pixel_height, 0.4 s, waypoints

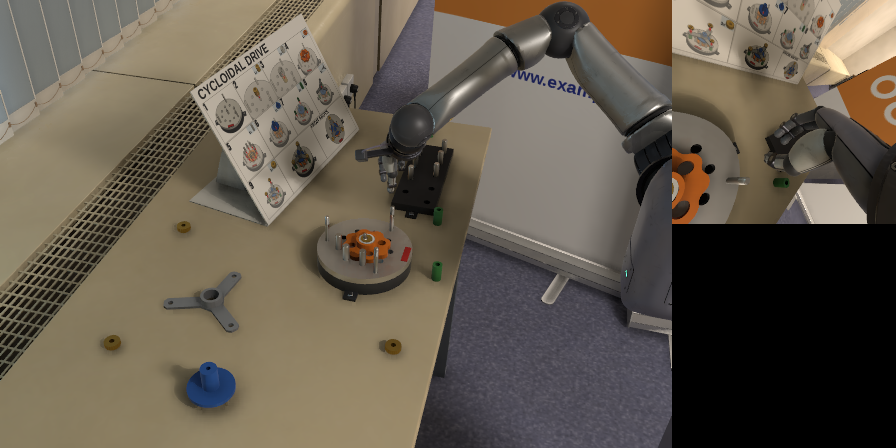R 98 786 1146, 0 100 0, -12 0 99, 23, tips 13 22 104, 20 57 105, 5 57 105, -8 33 55. Base. Camera 903, 0 61 79, 100 0 0

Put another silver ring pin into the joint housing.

R408158081500463500499t500500500i500500500m500500500r500500500 B500500500
